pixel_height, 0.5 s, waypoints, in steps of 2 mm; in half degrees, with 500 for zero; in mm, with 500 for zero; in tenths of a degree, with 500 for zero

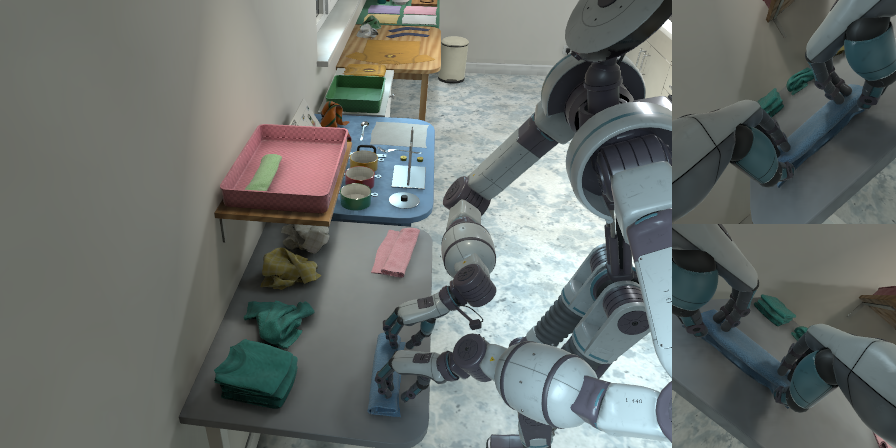R 165 1106 1087, -26 96 5, -97 -26 -1, 20, tips 21 38 153, 30 78 155, 6 78 154. L 138 1109 927, -26 96 3, 90 26 -34, 20, tips 21 -38 154, 30 -79 155, 6 -78 154. Base. Camera 1892, -1 56 83, 100 1 0

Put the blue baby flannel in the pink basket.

R403341395497500484501t500500500i500501501m500500500 L399390393497500485499t499501500i500500500m500500500 B500500500
